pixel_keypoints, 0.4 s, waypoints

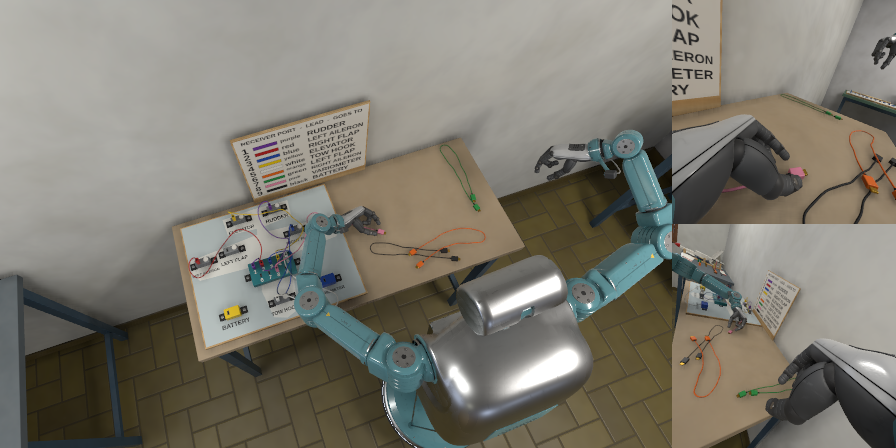R 637 -156 1295, -26 53 80, -85 -52 7, 14, tips 15 26 124, 16 67 125, 6 43 74. L 136 12 1464, 78 49 38, -34 85 -40, 15, tips 15 -26 125, 15 -68 125, 6 -43 74. Base. Camera 1356, -2 -43 -90

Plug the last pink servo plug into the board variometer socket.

R734383500712428500700417500t500500500i500500500m500500500 L515483511539517509543500512t500499499i500500500m500500500 B500500500
